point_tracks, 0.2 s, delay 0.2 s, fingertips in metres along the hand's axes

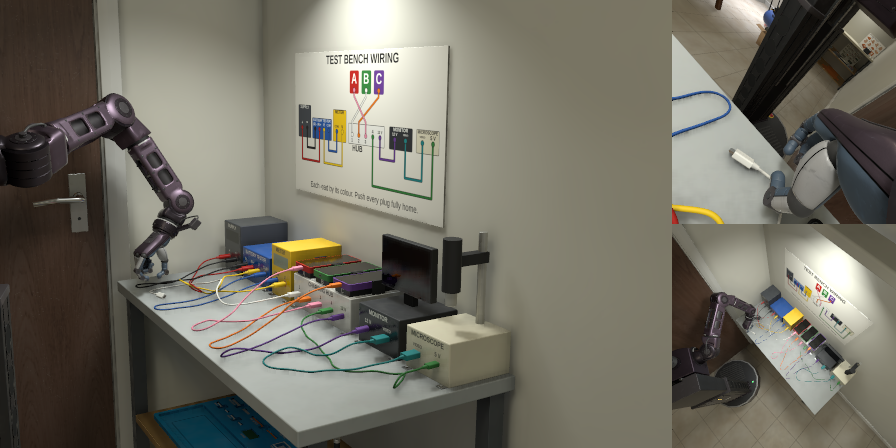R -441 136 1858, 5 99 13, -71 13 -69, 12, tips 15 22 91, 14 56 91, 6 37 62, -8 34 55, -18 33 50. Base. Camera 523, 0 -98 -19
0: (147.8, 230.2, 1.842)
1: (157.7, 278.3, 1.869)
2: (146.1, 280.6, 1.847)
3 thumb: (0.015, 0.022, 0.091)
4 index: (0.014, 0.056, 0.091)
5 middle: (0.006, 0.037, 0.062)
6 ring: (-0.008, 0.034, 0.055)
7 little: (-0.018, 0.033, 0.050)
base: (0.000, 0.000, 0.000)

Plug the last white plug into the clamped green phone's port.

0: (153.1, 245.7, 1.832)
1: (163.1, 293.7, 1.859)
2: (151.8, 296.3, 1.837)
3 thumb: (0.014, 0.023, 0.090)
5 middle: (0.006, 0.037, 0.061)
7 little: (-0.017, 0.033, 0.050)
